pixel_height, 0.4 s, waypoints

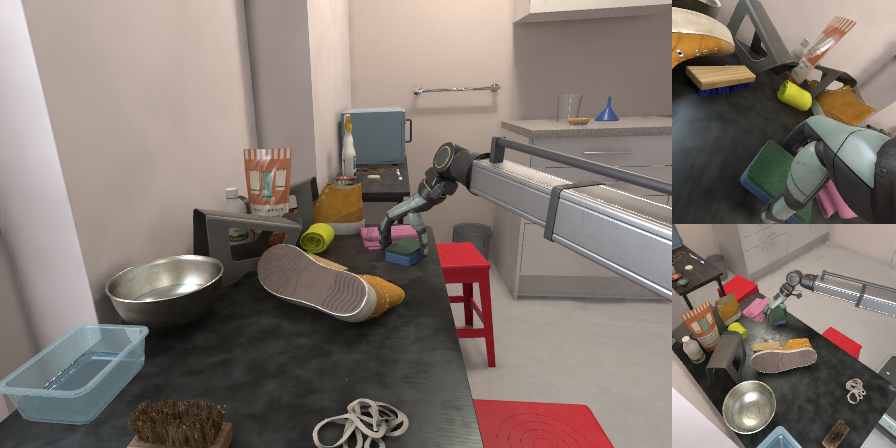R 143 353 922, 0 100 0, -84 0 55, 86, tips 15 -4 124, 21 97 125, 4 96 125, -13 97 122. Camera 379, -1 30 95, 100 4 0

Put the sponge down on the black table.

R403231064500500500499t500501500i500499500m500501500r500501500
